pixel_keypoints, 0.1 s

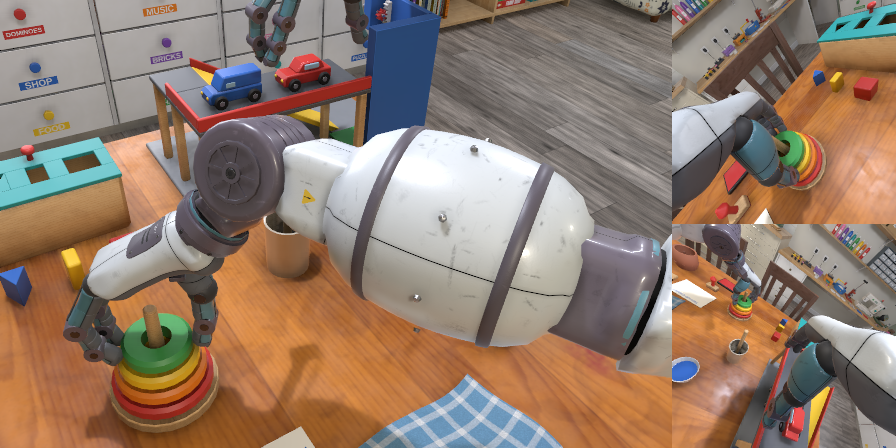R -27 -244 815, -4 77 63, -84 31 -44, 119, tips 21 -14 152, 30 130 154, 6 130 155. L -189 117 642, -4 77 63, 99 -6 13, 69, tips 21 -12 153, 30 -103 155, 6 -101 154. Camera 593, 4 -77 -63

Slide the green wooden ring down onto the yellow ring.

R481112500 L302538501366660501275670500t501500500i500499500m500498500
